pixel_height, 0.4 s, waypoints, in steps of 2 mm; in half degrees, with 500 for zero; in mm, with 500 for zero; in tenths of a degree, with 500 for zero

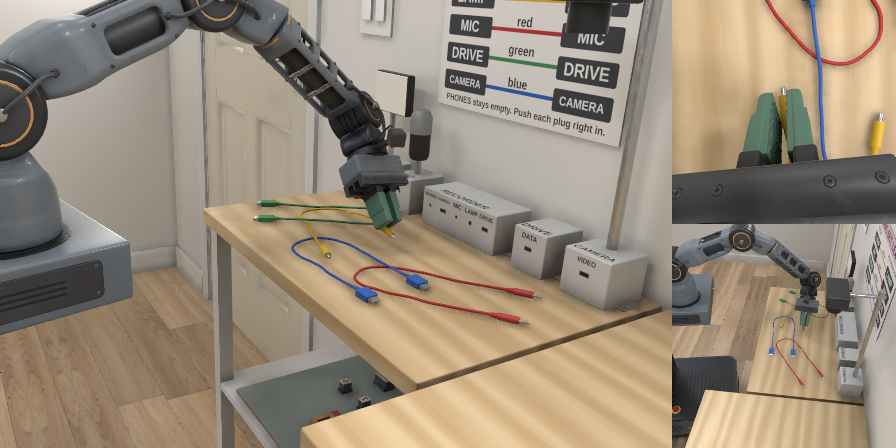R 94 351 1039, 29 76 -59, -82 -12 -56, 9. Base. Camera 1207, 1 33 94, 100 -3 0

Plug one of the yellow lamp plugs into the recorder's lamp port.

R391211434514470511491 B500500500
